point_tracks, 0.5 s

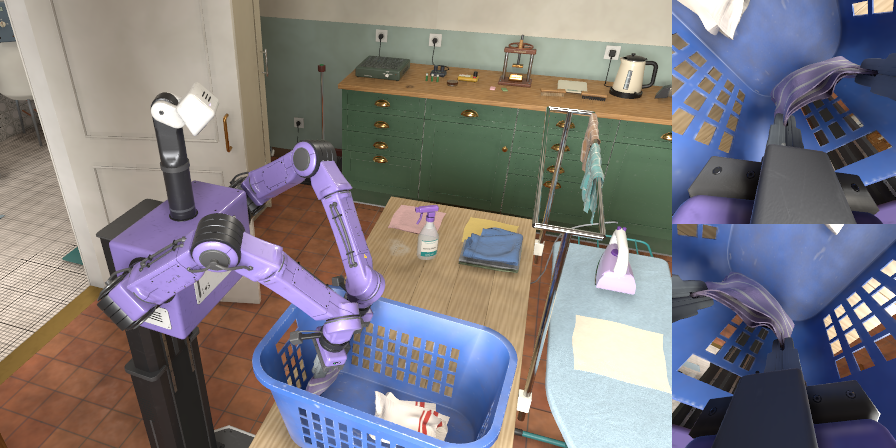R -41 359 1369, -26 72 64, 31 69 -65, 4. L 10 301 1461, -29 76 58, -90 0 -44, 4. Base. Camera 2032, -1 -85 -53
0: (330.8, 341.1, 1.292)
1: (316.9, 365.9, 1.377)
2: (319.8, 374.4, 1.361)
10: (353.0, 307.8, 1.391)
11: (334.7, 339.1, 1.455)
12: (343.0, 338.3, 1.466)
base: (0.000, 0.000, 0.000)

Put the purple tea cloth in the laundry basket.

0: (332.5, 361.1, 1.322)
1: (314.7, 381.2, 1.408)
2: (317.2, 389.7, 1.394)
10: (354.3, 327.0, 1.421)
11: (332.6, 354.0, 1.488)
12: (340.2, 353.5, 1.499)
